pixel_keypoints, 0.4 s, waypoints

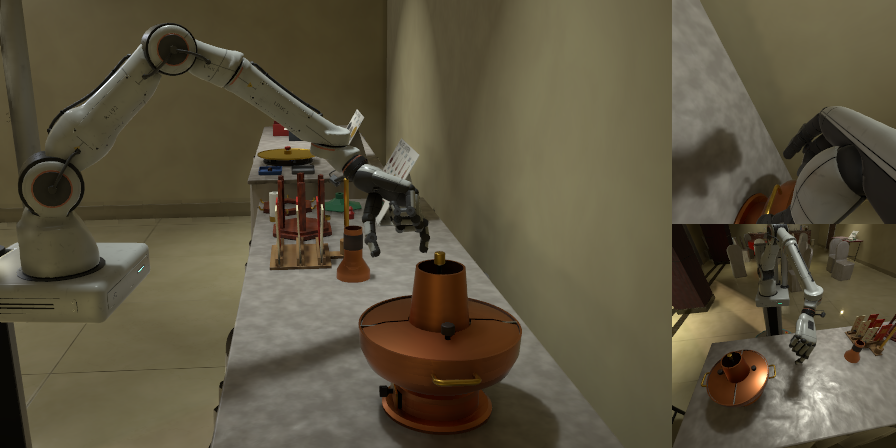R 143 51 1517, 10 95 -29, 99 -7 11, 59, tips 21 11 177, 21 121 178, 9 62 106, -14 57 94, -30 56 84. Base. Camera 688, -1 -96 -27

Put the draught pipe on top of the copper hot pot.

R537443573526516588560512587t500500500i500500500m500500500r500500500l501500500 B500500500
